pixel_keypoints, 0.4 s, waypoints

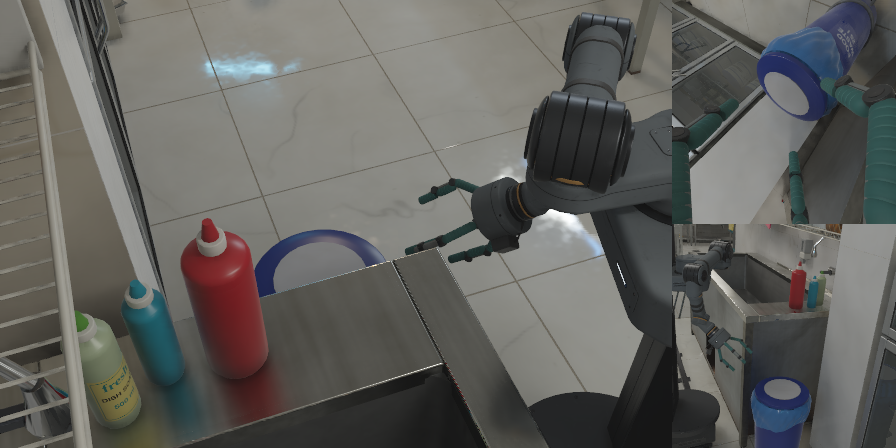R 166 25 1500, -70 29 65, 67 59 45, 128. Base. Camera 1845, -5 -68 -73

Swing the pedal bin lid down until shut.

done
